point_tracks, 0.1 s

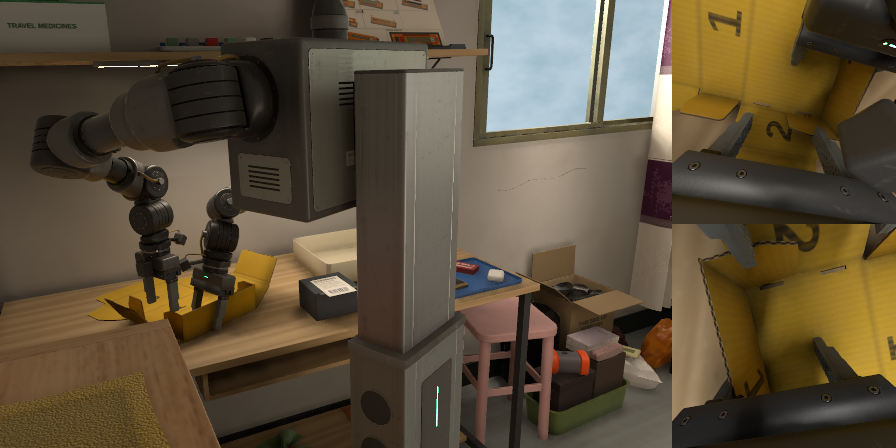R -320 235 1338, -19 98 3, -78 -17 60, 75. L -409 185 1280, 3 96 26, 79 14 -60, 80. Base. Camera 593, -3 -96 -27
0: (213.9, 270.5, 1.334)
1: (217.7, 323.5, 1.310)
2: (193.1, 313.0, 1.367)
10: (155.3, 252.9, 1.248)
11: (174.4, 306.1, 1.250)
12: (149.2, 296.6, 1.310)
base: (0.000, 0.000, 0.000)

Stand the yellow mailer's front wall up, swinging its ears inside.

0: (212.9, 273.2, 1.339)
1: (217.6, 326.0, 1.313)
2: (193.0, 316.1, 1.370)
10: (147.9, 248.1, 1.256)
11: (166.7, 300.9, 1.258)
12: (142.0, 291.6, 1.318)
